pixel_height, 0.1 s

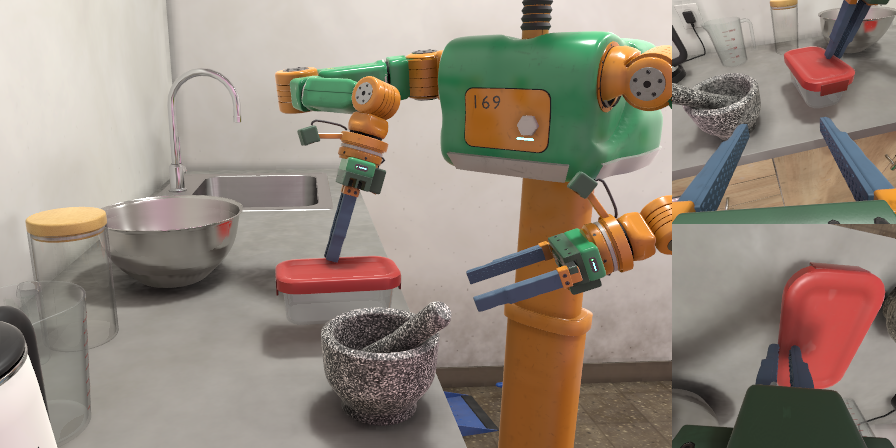R -6 267 833, -28 95 -17, 12 -14 -98, 11. L 178 272 700, -92 37 11, 11 0 99, 80. Camera 378, 0 26 97, 100 1 0

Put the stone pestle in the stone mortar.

R326249116499482501496 L480286105500500500500
